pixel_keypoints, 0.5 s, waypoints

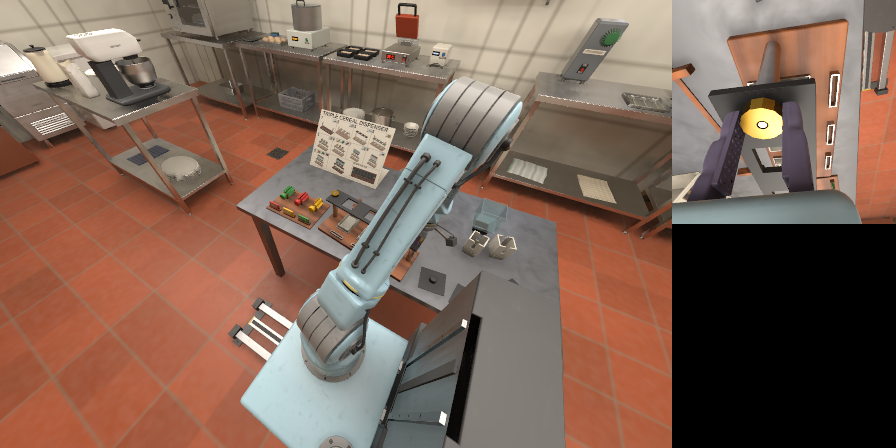R 276 56 763, 0 65 76, -56 63 -54, 31. Base. Camera 778, 0 -65 -76

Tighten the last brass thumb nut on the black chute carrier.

R587482514580518493574517532 B500500500
